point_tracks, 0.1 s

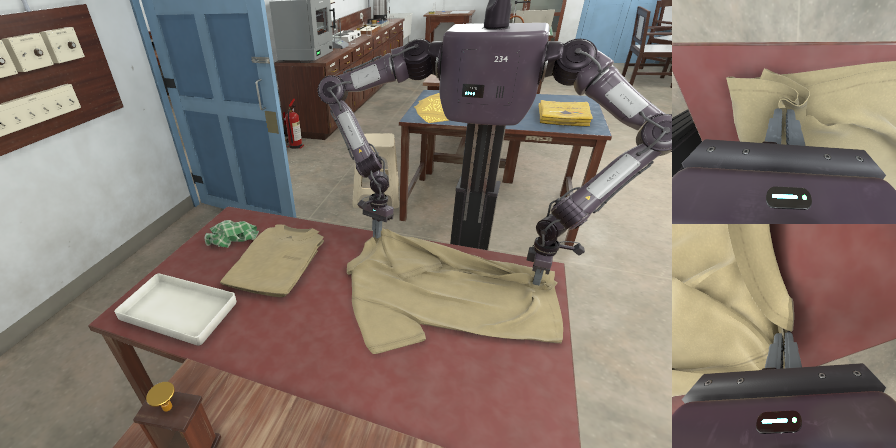R 156 39 1528, -1 91 41, -73 -28 62, 3. L 654 182 1299, 7 83 55, -46 51 -72, 6. Base. Camera 932, -7 -83 -55
0: (377.3, 204.1, 1.480)
1: (378.1, 234.2, 1.521)
2: (373.4, 232.4, 1.535)
10: (544.1, 249.5, 1.233)
11: (535.7, 281.4, 1.289)
12: (536.5, 276.5, 1.308)
base: (0.000, 0.000, 0.000)

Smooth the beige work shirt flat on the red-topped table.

0: (377.3, 204.0, 1.480)
1: (377.9, 234.0, 1.522)
2: (373.7, 232.5, 1.535)
10: (544.4, 248.6, 1.233)
11: (535.9, 280.5, 1.290)
12: (536.7, 275.4, 1.309)
